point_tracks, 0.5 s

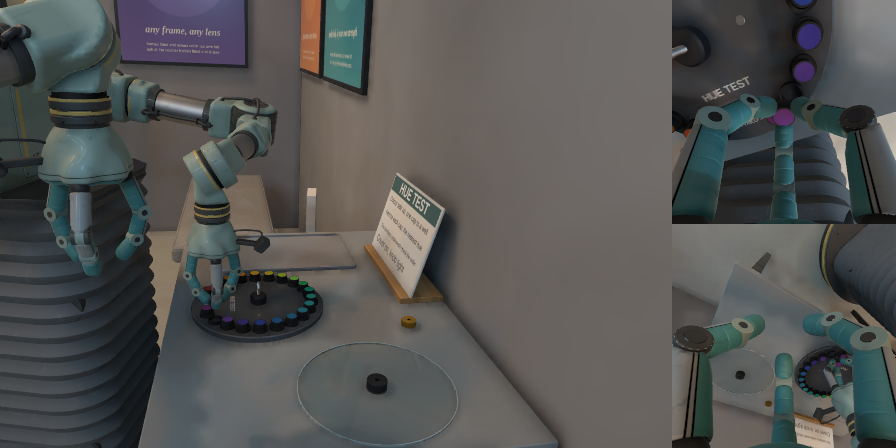R -277 34 587, -5 94 33, -21 -33 92, 39, tips 0 -28 147, 24 14 147, -24 14 147. L -218 133 911, -5 94 33, 32 33 -89, 16, tips 0 16 145, 14 -8 146, -14 -8 146. Base. Camera 491, 5 -94 -33
0: (85.2, 150.1, 0.547)
1: (91.1, 262.6, 0.560)
2: (102.6, 242.8, 0.614)
3: (0.000, -0.028, 0.147)
4: (0.024, 0.014, 0.147)
5: (-0.024, 0.014, 0.147)
10: (212.2, 234.4, 0.871)
11: (215.2, 301.2, 0.895)
12: (213.2, 292.1, 0.927)
13: (0.000, 0.016, 0.145)
14: (0.014, -0.008, 0.146)
15: (-0.014, -0.008, 0.146)
base: (0.000, 0.000, 0.000)

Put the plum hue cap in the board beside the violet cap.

0: (85.5, 149.8, 0.548)
1: (91.3, 262.3, 0.560)
2: (102.8, 242.5, 0.615)
10: (211.2, 241.3, 0.866)
11: (214.0, 306.4, 0.896)
12: (212.8, 300.9, 0.915)
13: (0.000, 0.007, 0.141)
14: (0.002, -0.001, 0.139)
15: (-0.002, -0.002, 0.139)
